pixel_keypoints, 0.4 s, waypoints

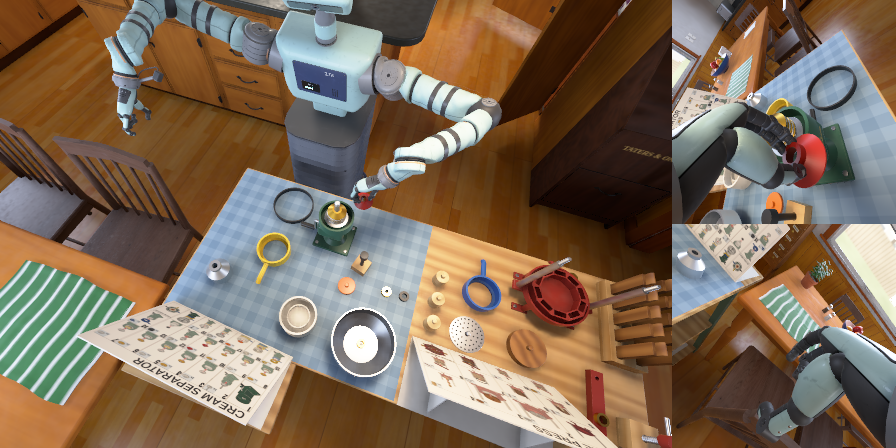R -596 -298 918, -3 46 88, -33 83 -45, 38, tips 13 5 96, 12 74 97, 5 37 62. L 84 -78 908, -3 47 88, 99 -9 8, 20, tips 12 -22 105, 20 -55 106, 6 -54 105. Base. Camera 970, 3 -47 -88

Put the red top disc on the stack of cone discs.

R282304501311346498301362503t501501499i500500499m500500500 L512410410514451419505450423t502488496i499508498m499504498 B500500500
